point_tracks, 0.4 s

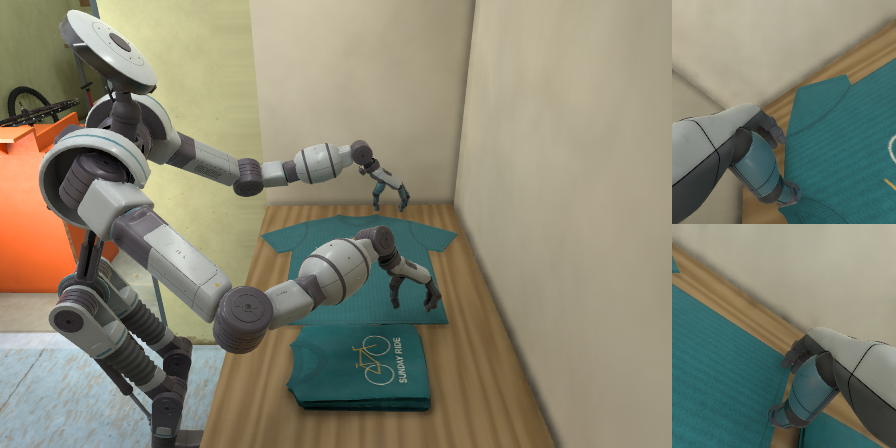R 222 232 1510, 1 88 48, 100 -1 -1, 70, tips 22 14 153, 30 104 155, 6 104 154. L 211 -68 2047, 0 88 48, -100 0 0, 74, tips 21 -11 153, 30 -105 155, 6 -107 154. Base. Camera 994, -1 -88 -48
0: (413.1, 267.7, 1.452)
1: (395.3, 302.0, 1.510)
2: (425.9, 301.7, 1.509)
3: (0.022, 0.014, 0.153)
4: (0.030, 0.104, 0.155)
5: (0.006, 0.104, 0.154)
10: (389.5, 178.2, 1.989)
11: (376.1, 205.8, 2.047)
12: (399.7, 205.9, 2.047)
13: (0.021, -0.011, 0.153)
14: (0.030, -0.105, 0.155)
15: (0.006, -0.107, 0.154)
base: (0.000, 0.000, 0.000)

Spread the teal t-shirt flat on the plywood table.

0: (412.8, 273.9, 1.462)
1: (394.4, 307.7, 1.519)
2: (426.3, 307.4, 1.519)
3: (0.022, 0.010, 0.153)
4: (0.030, 0.105, 0.155)
5: (0.006, 0.105, 0.155)
10: (392.1, 185.5, 2.005)
11: (378.9, 212.8, 2.062)
12: (402.4, 212.7, 2.062)
13: (0.022, -0.010, 0.153)
14: (0.030, -0.106, 0.155)
15: (0.006, -0.105, 0.154)
